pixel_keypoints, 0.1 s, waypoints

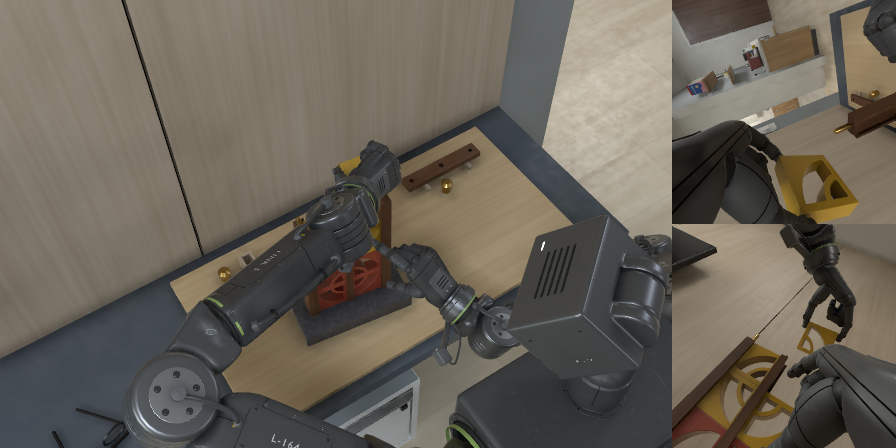R 75 63 1324, -75 -25 61, -29 -70 -65, 61, tips 12 -11 103, 13 89 104, 5 36 62, -8 34 55, -18 33 50. L 37 -86 1208, -34 -40 85, -92 35 -20, 39, tips 13 -3 104, 13 -72 105, 6 -37 58, -8 -35 51, -18 -34 46. Base. Camera 1304, -5 -59 -80

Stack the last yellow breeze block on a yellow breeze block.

R609593500553583499541534501t500500500i501501500m500500500l500500500 L551425496512419507539405504t500480499i502520498m500500497r500500498l500499498 B500500500
